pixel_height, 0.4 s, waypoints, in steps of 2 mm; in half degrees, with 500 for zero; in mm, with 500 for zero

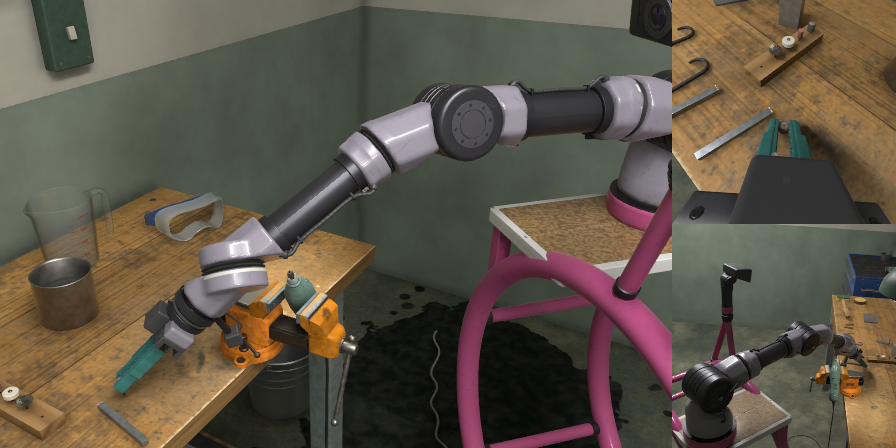R -312 631 720, -70 71 -12, -17 0 99, 13. Camera 1515, 0 46 89, 100 0 0

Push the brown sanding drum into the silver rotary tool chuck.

R169301503523501479487
